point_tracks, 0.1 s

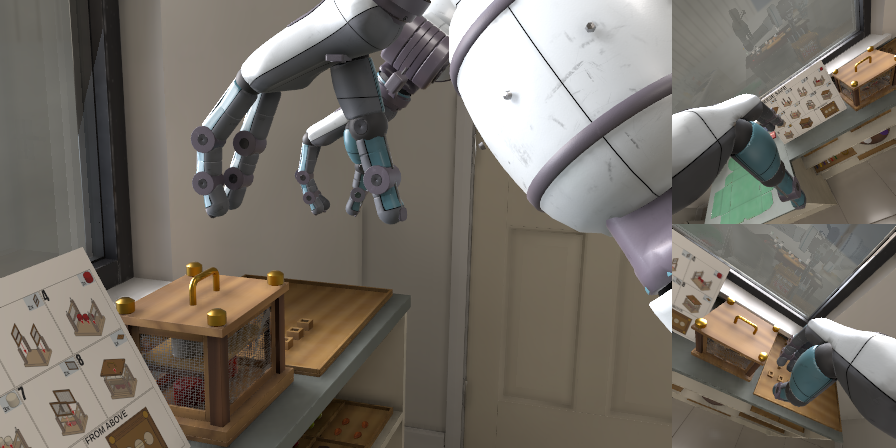R 1 -33 1244, 0 97 23, -93 -9 36, 31, tips 21 32 153, 34 84 155, 9 84 154. L -25 -22 678, 0 98 22, 94 8 -32, 119, tips 21 14 152, 30 -130 154, 6 -130 154. Base. Camera 543, 0 -97 -23
0: (335.8, 120.2, 1.216)
1: (351.5, 202.1, 1.235)
2: (319.7, 199.4, 1.253)
3: (0.021, 0.032, 0.153)
4: (0.034, 0.084, 0.155)
5: (0.009, 0.084, 0.154)
10: (303.9, 44.9, 0.652)
11: (386.9, 201.6, 0.656)
12: (227.4, 190.3, 0.700)
13: (0.021, 0.014, 0.152)
14: (0.030, -0.130, 0.154)
15: (0.006, -0.130, 0.154)
base: (0.000, 0.000, 0.000)

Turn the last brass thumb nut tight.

0: (340.2, 116.7, 1.225)
1: (356.6, 197.9, 1.244)
2: (324.5, 195.8, 1.261)
3: (0.022, 0.032, 0.153)
4: (0.034, 0.083, 0.155)
10: (301.9, 46.0, 0.651)
11: (385.2, 202.7, 0.655)
12: (225.6, 191.6, 0.700)
